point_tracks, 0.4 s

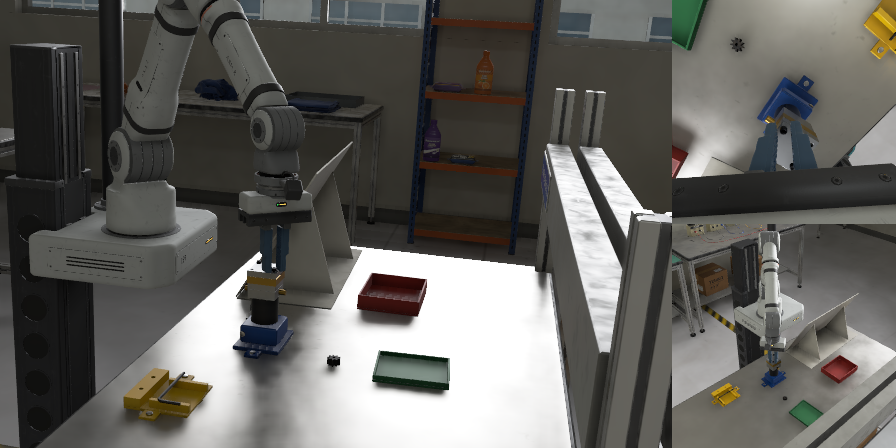R -103 66 1316, -5 97 25, -89 7 -45, 14. Base. Camera 1349, 5 -97 -25
0: (274.9, 191.9, 1.286)
1: (282.3, 261.9, 1.324)
2: (263.2, 263.9, 1.309)
base: (0.000, 0.000, 0.000)

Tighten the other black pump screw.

0: (274.9, 191.9, 1.286)
1: (278.3, 262.3, 1.321)
2: (267.1, 263.4, 1.312)
